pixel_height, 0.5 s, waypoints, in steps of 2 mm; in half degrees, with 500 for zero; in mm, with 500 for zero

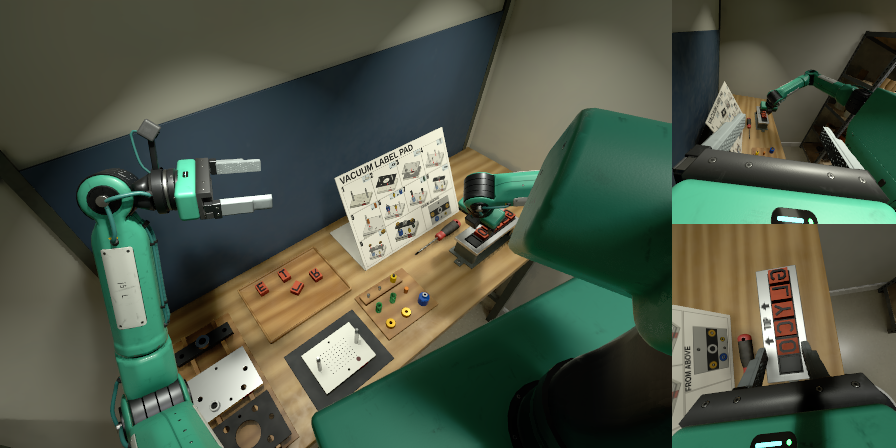R 403 720 654, 37 88 29, 62 -1 -78, 50. L -136 352 423, 94 16 30, 32 -14 -94, 110. Camera 1696, -2 73 68, 100 2 0

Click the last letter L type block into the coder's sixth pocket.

R434226508500436500500 L257182672
